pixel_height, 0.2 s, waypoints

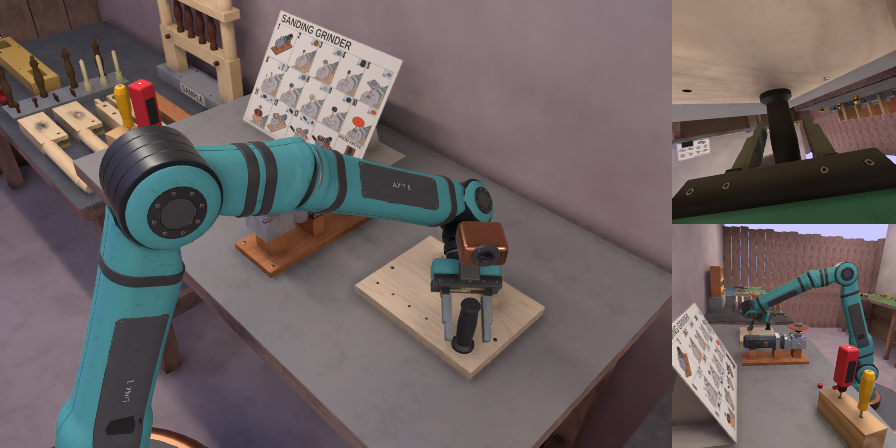R 216 747 642, -4 50 -87, 100 0 -5, 50. Base. Camera 810, 0 63 78, 100 0 0

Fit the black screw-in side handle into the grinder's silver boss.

R466336060500500500500 B500500500
